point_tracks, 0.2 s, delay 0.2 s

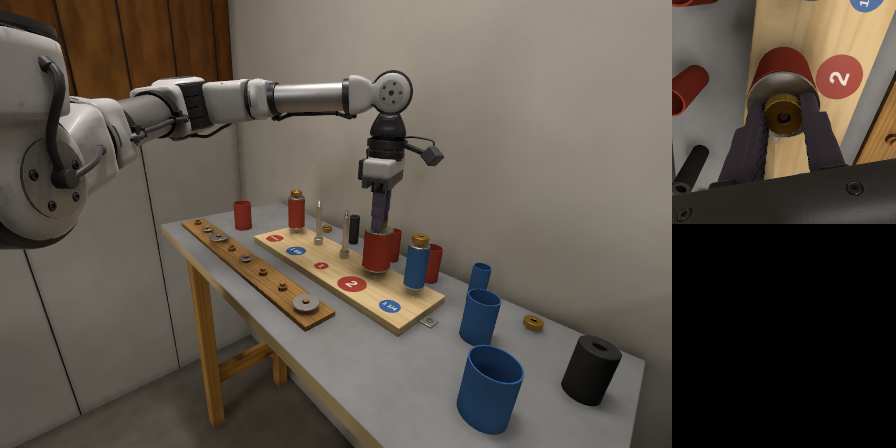R 83 -5 585, -4 94 35, -40 31 -86, 25. Base. Camera 327, 4 -94 -35
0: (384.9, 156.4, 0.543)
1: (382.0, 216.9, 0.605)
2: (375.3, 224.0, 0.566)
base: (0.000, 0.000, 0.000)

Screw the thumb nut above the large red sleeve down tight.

0: (384.5, 156.5, 0.543)
1: (387.2, 219.9, 0.590)
2: (369.4, 220.9, 0.580)
